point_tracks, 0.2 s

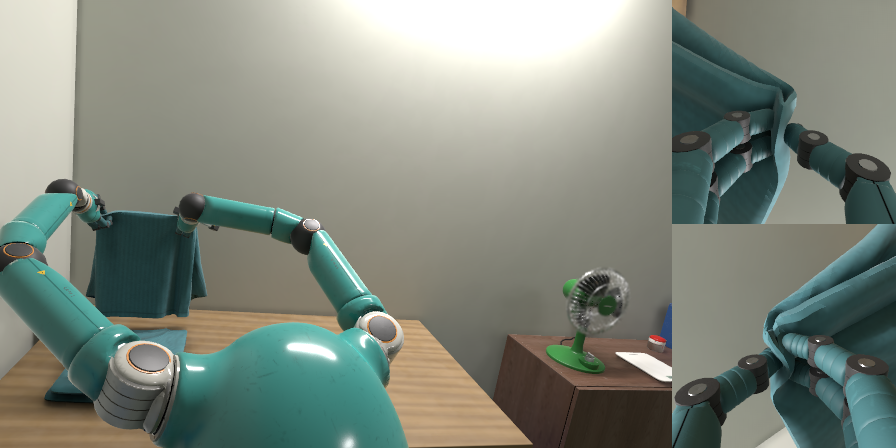R -449 -2 1295, -38 17 91, -30 91 -30, 0, tips 0 -9 145, 12 7 146, -12 8 146. L -672 -28 1238, -13 18 97, -25 -96 15, 3, tips 0 7 145, 12 -13 146, -12 -13 146. Base. Camera 669, 14 -97 -18
0: (189.4, 214.9, 1.186)
1: (187.8, 219.4, 1.298)
2: (185.2, 225.4, 1.292)
3: (0.000, -0.009, 0.145)
4: (0.012, 0.007, 0.146)
5: (-0.012, 0.008, 0.146)
10: (84.3, 204.1, 1.121)
11: (101.8, 209.7, 1.240)
12: (103.2, 217.3, 1.236)
13: (0.000, 0.007, 0.145)
14: (0.012, -0.013, 0.146)
15: (-0.012, -0.013, 0.146)
base: (0.000, 0.000, 0.000)

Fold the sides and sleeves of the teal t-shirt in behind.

0: (189.3, 217.3, 1.180)
1: (187.7, 222.1, 1.291)
2: (185.1, 228.1, 1.285)
3: (0.000, 0.014, 0.133)
4: (0.012, -0.009, 0.138)
5: (-0.012, -0.007, 0.139)
10: (82.9, 206.8, 1.115)
11: (101.1, 213.6, 1.233)
12: (102.2, 220.2, 1.230)
13: (0.000, -0.014, 0.133)
14: (0.012, 0.003, 0.139)
15: (-0.012, 0.004, 0.139)
